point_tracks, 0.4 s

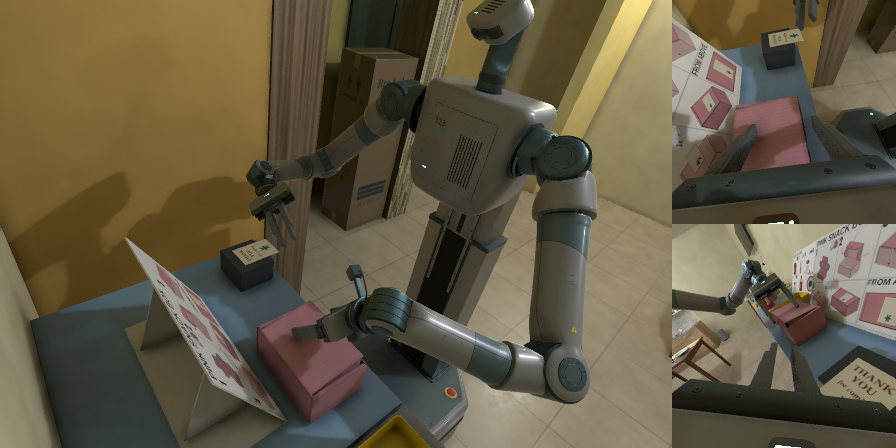R -136 41 1072, 39 76 -51, -86 50 10, 25. L -44 227 885, -52 28 80, 76 -26 59, 100. Base. Camera 1595, 13 -83 -55
0: (272.9, 205.8, 1.134)
1: (293.0, 233.6, 1.070)
2: (279.3, 241.8, 1.075)
10: (344.3, 317.3, 0.788)
11: (335.9, 311.2, 0.920)
12: (294.4, 332.8, 0.850)
base: (0.000, 0.000, 0.000)

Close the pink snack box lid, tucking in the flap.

0: (273.7, 198.5, 1.192)
1: (287.4, 220.4, 1.106)
2: (276.1, 230.6, 1.122)
10: (344.1, 319.8, 0.794)
11: (336.1, 313.1, 0.926)
12: (294.9, 335.1, 0.856)
